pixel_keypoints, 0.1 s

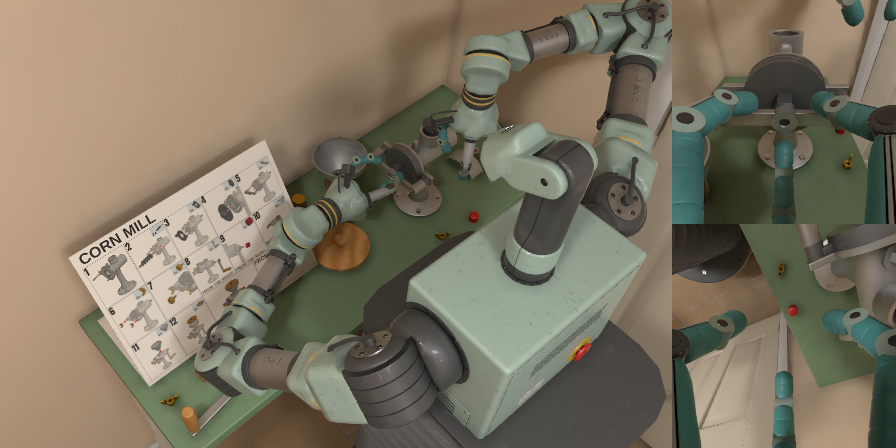R 251 -128 1355, -1 62 78, 21 -77 61, 68, tips 0 -42 146, 37 21 146, -36 21 147. L 101 -99 1422, 73 -49 48, 62 17 -76, 50, tips 0 33 146, 28 -16 147, -29 -17 147. Base. Camera 1227, 0 -62 -79

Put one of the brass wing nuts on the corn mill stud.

R637332500625424501630379498t500500500i500500500m500500499 L497478492550438494530432491t500500500i500500500m500500500 B500500500
